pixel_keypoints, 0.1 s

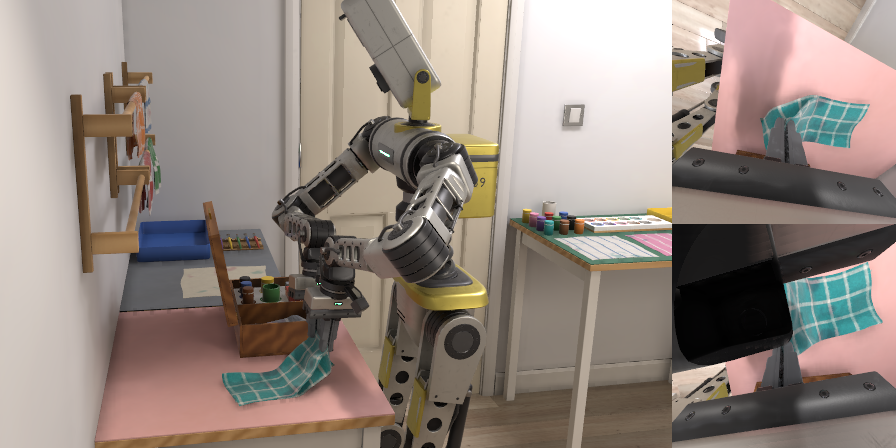R -46 229 1573, -5 100 7, -93 -2 -37, 2. L -20 247 1504, -16 93 33, -93 -2 -38, 2. Base. Camera 716, 2 -97 -25

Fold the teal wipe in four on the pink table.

R481575501481659500475658501 L499602500486680501493680499 B500500500
